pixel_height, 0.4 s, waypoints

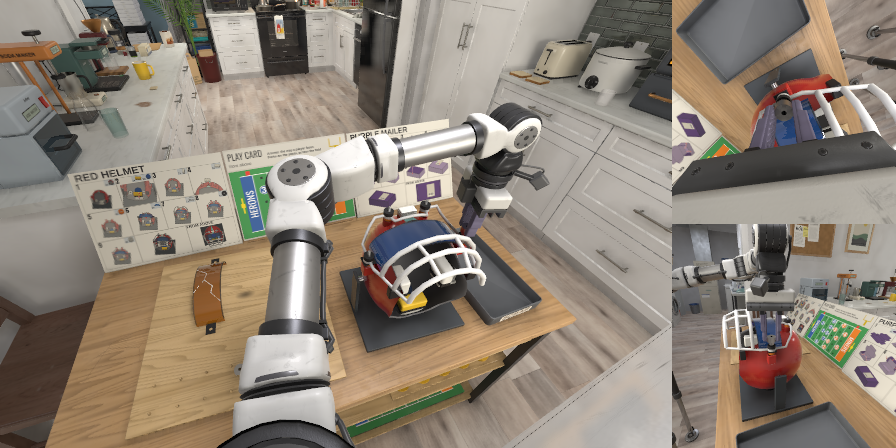R 289 427 451, 0 100 0, 1 0 -100, 23. Base. Head -25 43. Camera 705, 0 68 73, 100 0 0

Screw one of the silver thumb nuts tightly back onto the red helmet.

R467225276500612501477 B500500500 E499500
